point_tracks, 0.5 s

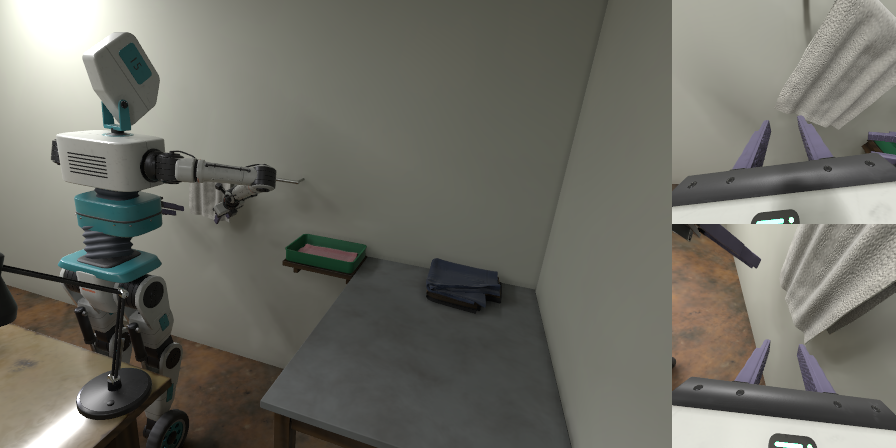R -535 -27 1913, -43 38 82, 71 -42 57, 51. L -777 -65 1992, 55 13 83, 80 -36 -47, 50. Base. Camera 751, 6 -94 -32
0: (226.8, 206.9, 1.815)
1: (214.6, 220.5, 1.893)
2: (227.7, 214.3, 1.933)
10: (154.0, 205.7, 1.893)
11: (180.8, 207.0, 1.975)
12: (171.9, 212.4, 2.009)
base: (0.000, 0.000, 0.000)

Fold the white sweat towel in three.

0: (229.9, 210.7, 1.825)
1: (216.1, 219.7, 1.907)
2: (230.6, 214.9, 1.946)
10: (152.5, 207.5, 1.927)
11: (180.6, 208.6, 1.987)
12: (174.0, 210.6, 2.037)
